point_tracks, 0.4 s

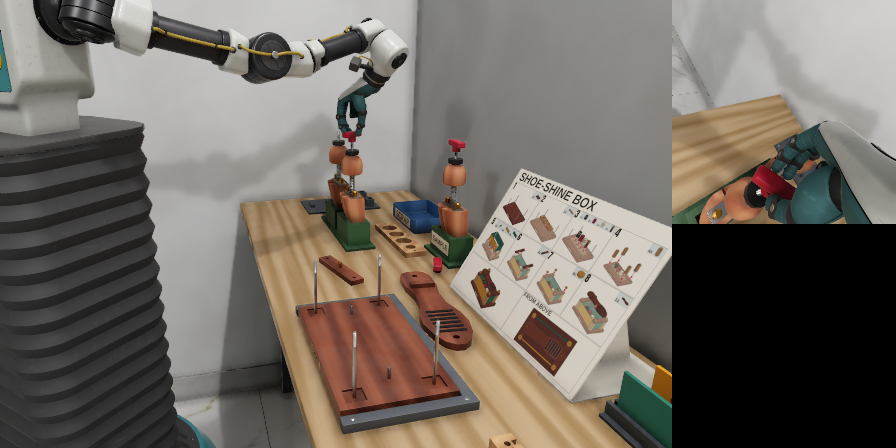R 42 -243 1397, 0 94 33, -71 -23 66, 23, tips 15 27 124, 24 65 126, 6 65 126, -10 40 66, -21 39 60. Base. Camera 536, -1 -94 -33
0: (351.8, 81.0, 1.357)
1: (357.3, 129.9, 1.382)
2: (345.1, 128.0, 1.411)
3: (0.015, 0.027, 0.124)
4: (0.024, 0.065, 0.126)
5: (0.006, 0.065, 0.126)
6: (-0.010, 0.040, 0.066)
7: (-0.021, 0.039, 0.060)
base: (0.000, 0.000, 0.000)

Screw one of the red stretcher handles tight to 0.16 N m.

0: (351.4, 82.2, 1.358)
1: (354.1, 130.7, 1.389)
2: (348.2, 129.6, 1.406)
3: (0.015, 0.030, 0.124)
4: (0.024, 0.061, 0.126)
5: (0.006, 0.059, 0.125)
